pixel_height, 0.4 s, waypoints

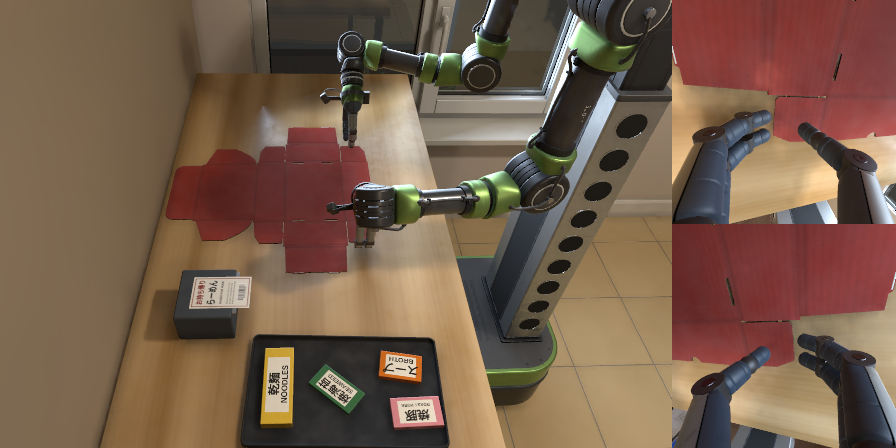R 70 896 1203, 1 97 -24, -5 24 97, 30, tips 0 -24 146, 12 23 147, -12 23 147. L 89 895 848, -1 97 25, -5 -25 97, 29, tips 0 24 145, 12 -22 146, -12 -22 146. Base. Camera 928, 2 72 70, 100 -3 0

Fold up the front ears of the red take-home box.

R349142019500500500499t500500500i500499500m500499500 L360234020499500500501t500500500i500500500m500500500 B500500500
